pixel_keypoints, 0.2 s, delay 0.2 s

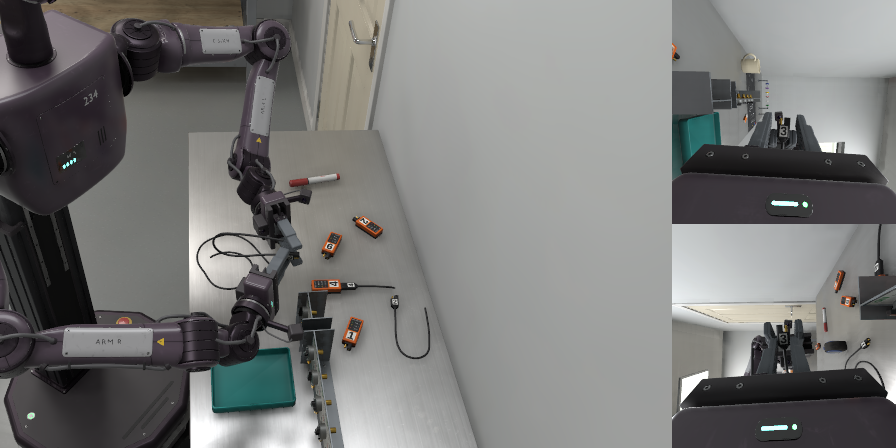R -101 66 1280, 34 -67 66, -3 70 72, 17. L -78 54 1294, 44 64 -63, 2 -71 -71, 34. Base. Camera 1182, 10 -70 -71

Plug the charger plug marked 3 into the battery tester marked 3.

R420620500446545505447556495 L433477505456521505457549505
